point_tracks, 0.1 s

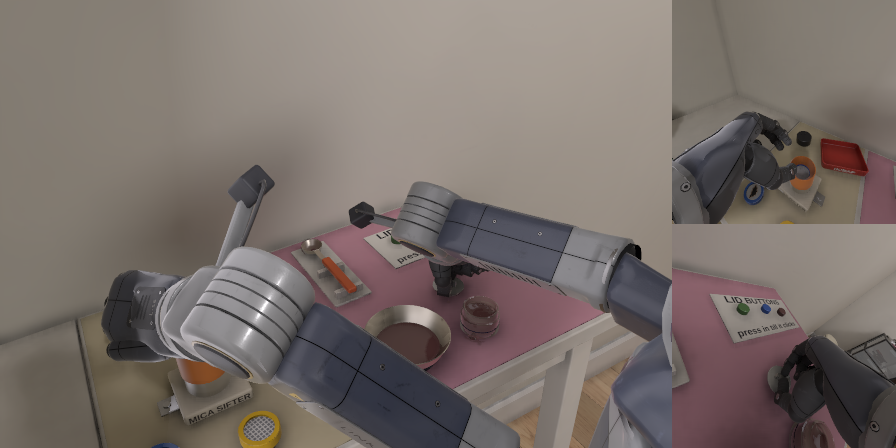R 168 88 832, 13 78 61, 47 -59 66, 0, tips 17 36 106, 19 53 108, 6 44 67, -10 40 60, -21 39 54. L -160 90 580, 2 31 95, 98 16 -8, 28, tips 15 -26 124, 24 -68 125, 6 -69 126, -10 -40 66, -22 -39 59. Base. Camera 1358, -7 -84 -53
0: (450.7, 218.6, 0.759)
1: (448.8, 288.6, 0.825)
2: (453.5, 279.5, 0.838)
3: (0.017, 0.036, 0.106)
4: (0.019, 0.053, 0.108)
5: (0.006, 0.044, 0.067)
6: (-0.010, 0.040, 0.060)
7: (-0.021, 0.039, 0.054)
10: (134.7, 288.0, 0.466)
11: (199.7, 315.8, 0.578)
12: (154.2, 307.6, 0.582)
13: (0.015, -0.026, 0.124)
14: (0.024, -0.068, 0.125)
15: (0.006, -0.069, 0.126)
16: (-0.010, -0.040, 0.066)
17: (-0.022, -0.039, 0.059)
base: (0.000, 0.000, 0.000)

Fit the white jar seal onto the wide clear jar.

0: (450.5, 217.9, 0.759)
1: (448.5, 288.0, 0.826)
2: (453.2, 278.9, 0.839)
3: (0.018, 0.040, 0.105)
4: (0.020, 0.050, 0.106)
5: (0.006, 0.044, 0.065)
6: (-0.010, 0.040, 0.059)
7: (-0.021, 0.040, 0.053)
10: (134.6, 288.3, 0.466)
11: (199.7, 316.0, 0.579)
12: (154.2, 307.8, 0.582)
13: (0.015, -0.025, 0.124)
14: (0.024, -0.069, 0.125)
17: (-0.021, -0.039, 0.059)
